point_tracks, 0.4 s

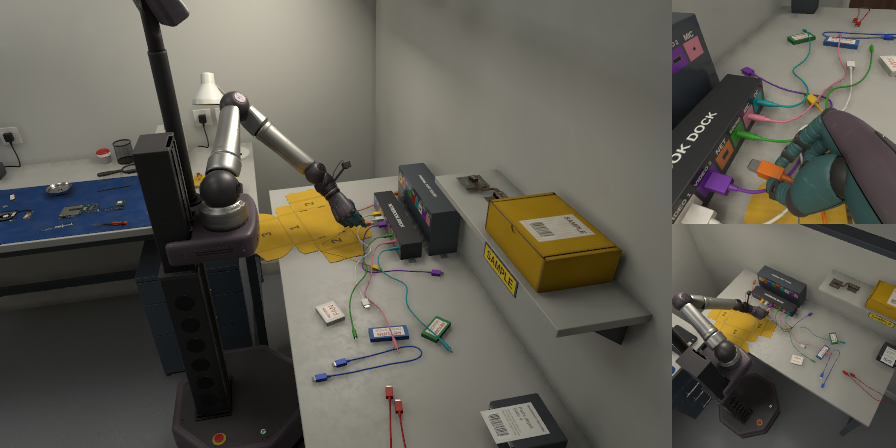R 93 -4 1718, 63 59 50, 18 52 -84, 4, tips 16 33 124, 16 59 126, 7 44 65, -10 42 58, -21 41 53. Base. Camera 1819, -4 -85 -53
0: (340.1, 200.5, 1.658)
1: (361.1, 220.1, 1.728)
2: (362.6, 223.6, 1.708)
3: (0.016, 0.033, 0.124)
4: (0.016, 0.059, 0.126)
5: (0.007, 0.044, 0.065)
6: (-0.010, 0.042, 0.058)
7: (-0.021, 0.041, 0.053)
base: (0.000, 0.000, 0.000)

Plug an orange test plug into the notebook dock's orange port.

0: (338.7, 204.4, 1.645)
1: (360.0, 224.3, 1.713)
2: (361.3, 227.3, 1.697)
3: (0.016, 0.039, 0.123)
4: (0.017, 0.052, 0.124)
7: (-0.022, 0.041, 0.052)
